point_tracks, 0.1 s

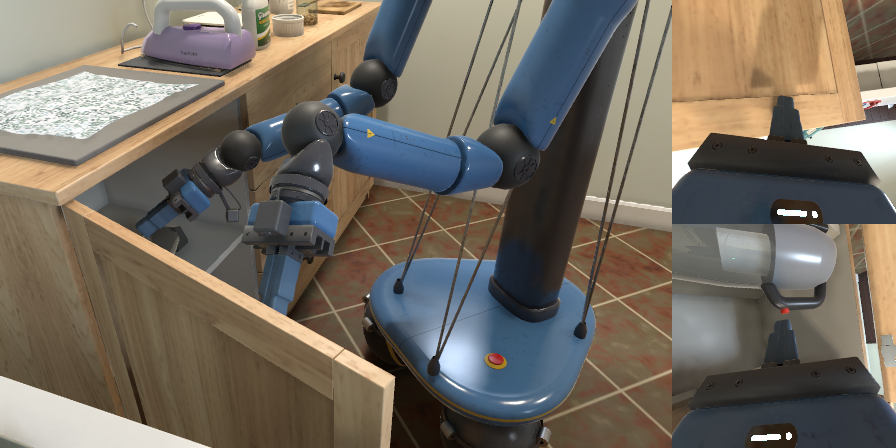R -347 6 978, -78 63 -1, 40 48 -78, 0. L -69 97 577, -18 93 -32, 86 -1 -51, 0. Camera 702, 0 -86 -52
0: (196.3, 185.1, 0.980)
1: (144.4, 223.7, 0.986)
2: (145.7, 228.9, 0.970)
10: (293.8, 210.1, 0.616)
11: (278.4, 313.3, 0.572)
12: (263.6, 311.9, 0.582)

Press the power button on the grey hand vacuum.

0: (192.2, 187.0, 0.978)
1: (140.3, 225.6, 0.985)
2: (141.5, 230.9, 0.969)
10: (293.2, 210.2, 0.614)
11: (282.8, 314.0, 0.565)
12: (256.8, 311.5, 0.583)
